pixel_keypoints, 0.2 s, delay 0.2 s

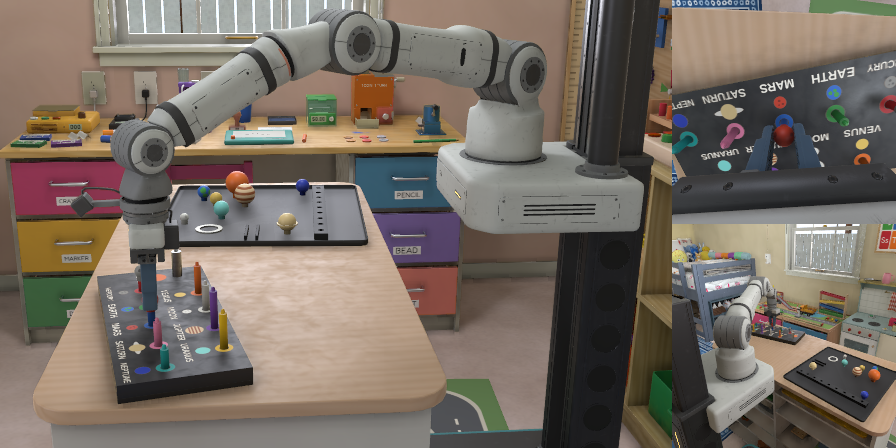R -272 108 1269, -2 96 29, -21 -29 93, 22. Base. Camera 553, 1 -95 -30

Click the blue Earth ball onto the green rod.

R310491500315619495315597506 B500500500
